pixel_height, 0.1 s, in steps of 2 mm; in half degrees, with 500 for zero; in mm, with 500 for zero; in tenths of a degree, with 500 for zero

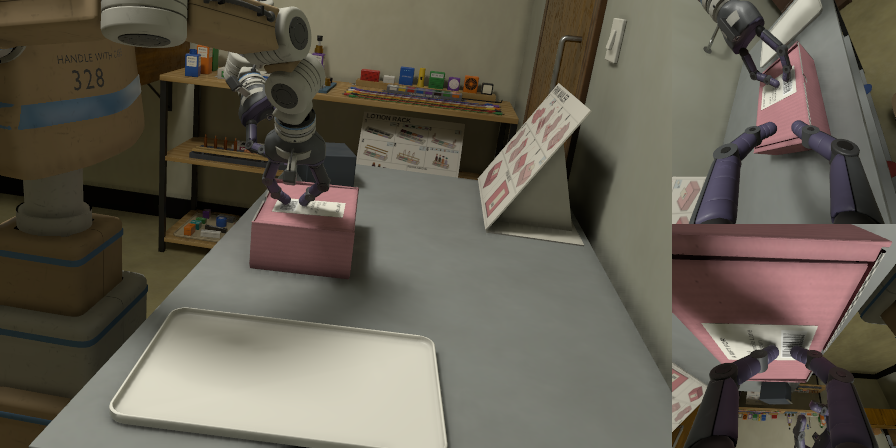R -34 341 1077, 4 86 50, -100 0 7, 12, tips 0 -14 145, 0 15 146. L -77 296 1223, 40 49 -77, -74 67 5, 16, tips 0 17 146, 0 -16 146. Base. Camera 1212, 3 33 94, 100 -10 0

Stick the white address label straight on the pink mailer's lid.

R293188445499500501503t500498501i500499500 L277147458500500500501t500500500i500500500 B500500500
